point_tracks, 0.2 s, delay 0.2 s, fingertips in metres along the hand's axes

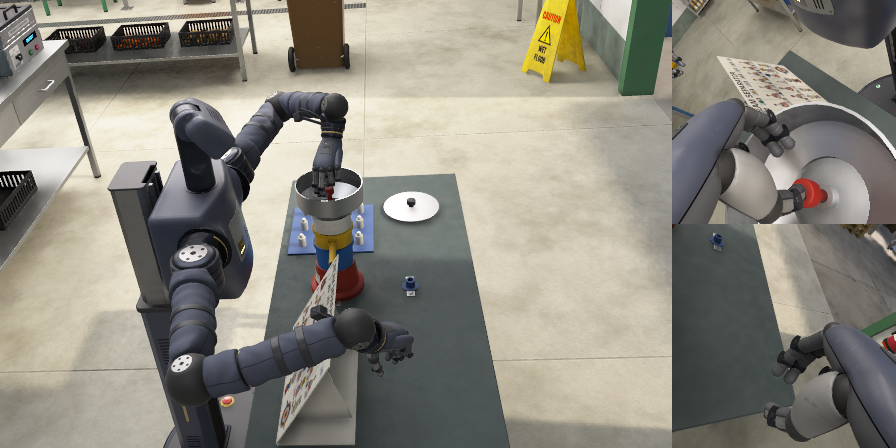R 101 284 1424, 9 81 59, 60 -51 61, 27, tips 15 26 124, 24 67 125, 6 68 125, -10 40 66, -21 39 59. L -30 -99 1922, 9 82 57, 29 -57 77, 36, tips 15 -20 123, 24 -72 125, 7 -71 125, -10 -41 65, -22 -40 59. Base. Camera 1336, -7 -83 -55
0: (382.0, 320.0, 1.353)
1: (378.5, 370.1, 1.409)
2: (391.3, 355.6, 1.438)
3 thumb: (0.015, 0.026, 0.124)
4 index: (0.024, 0.067, 0.125)
5 middle: (0.006, 0.068, 0.125)
6 ring: (-0.010, 0.040, 0.066)
7 little: (-0.021, 0.039, 0.059)
10: (319.6, 148.6, 1.854)
11: (327.1, 181.6, 1.944)
12: (321.0, 192.5, 1.901)
13 thumb: (0.015, -0.020, 0.123)
14 index: (0.024, -0.072, 0.125)
15 middle: (0.007, -0.071, 0.125)
16 ring: (-0.010, -0.041, 0.065)
17 little: (-0.022, -0.040, 0.059)
base: (0.000, 0.000, 0.000)

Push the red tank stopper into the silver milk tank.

0: (384.0, 319.3, 1.355)
1: (380.2, 369.5, 1.411)
2: (392.9, 355.0, 1.440)
3 thumb: (0.015, 0.025, 0.124)
7 little: (-0.021, 0.039, 0.058)
10: (321.2, 148.0, 1.858)
11: (327.8, 181.8, 1.946)
12: (321.7, 191.9, 1.904)
13 thumb: (0.015, -0.022, 0.125)
14 index: (0.024, -0.071, 0.125)
15 middle: (0.006, -0.071, 0.125)
